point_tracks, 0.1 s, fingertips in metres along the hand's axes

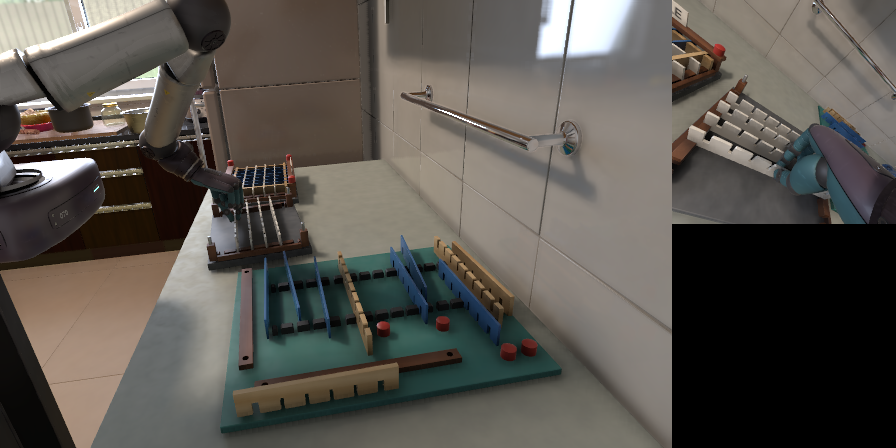R -247 -20 1023, 18 91 38, 98 -20 1, 0, tips 15 39 125, 17 53 126, 6 45 64, -9 41 58, -20 41 55. Base. Camera 437, -6 -92 -40
0: (219.6, 167.7, 0.977)
1: (229.6, 215.6, 1.023)
2: (237.6, 214.0, 1.023)
3 thumb: (0.015, 0.039, 0.125)
4 index: (0.017, 0.053, 0.126)
5 middle: (0.006, 0.045, 0.064)
6 ring: (-0.009, 0.041, 0.058)
7 little: (-0.020, 0.041, 0.055)
base: (0.000, 0.000, 0.000)

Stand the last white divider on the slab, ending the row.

0: (220.1, 170.9, 0.976)
1: (230.1, 218.4, 1.024)
2: (238.2, 216.8, 1.024)
3 thumb: (0.016, 0.047, 0.123)
4 index: (0.018, 0.044, 0.123)
6 ring: (-0.010, 0.041, 0.058)
